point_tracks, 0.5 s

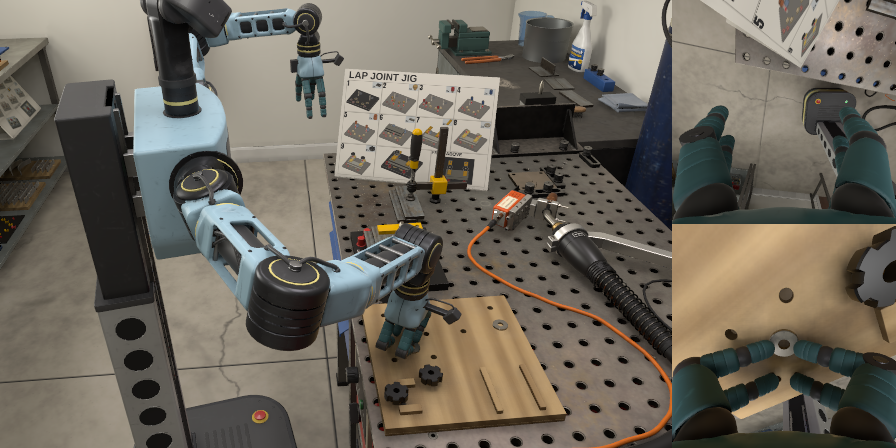R 120 223 1086, -4 84 55, -47 47 -75, 15, tips 19 -15 108, 19 16 108, -19 13 107, -19 -13 107. L -68 -320 1596, 1 85 53, 27 50 -82, 112, tips 19 66 131, 19 -66 131, -19 -66 131, -19 66 131. Base. Camera 777, -1 -85 -53
0: (408.4, 295.2, 1.020)
1: (404.9, 340.0, 1.099)
2: (397.3, 352.1, 1.073)
3: (0.019, -0.015, 0.108)
4: (0.019, 0.016, 0.108)
5: (-0.019, 0.013, 0.107)
6: (-0.019, -0.013, 0.107)
10: (308.2, 58.6, 1.533)
11: (315.7, 112.0, 1.542)
12: (304.1, 95.2, 1.650)
13: (0.019, 0.066, 0.131)
14: (0.019, -0.066, 0.131)
15: (-0.019, -0.066, 0.131)
16: (-0.019, 0.066, 0.131)
base: (0.000, 0.000, 0.000)

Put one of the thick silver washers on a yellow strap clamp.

0: (408.2, 260.8, 1.027)
1: (402.7, 310.2, 1.101)
2: (399.2, 316.8, 1.085)
3: (0.019, -0.011, 0.106)
4: (0.019, 0.009, 0.105)
5: (-0.019, 0.009, 0.106)
6: (-0.019, -0.009, 0.106)
10: (308.0, 58.6, 1.533)
11: (315.6, 112.0, 1.542)
12: (304.0, 95.2, 1.650)
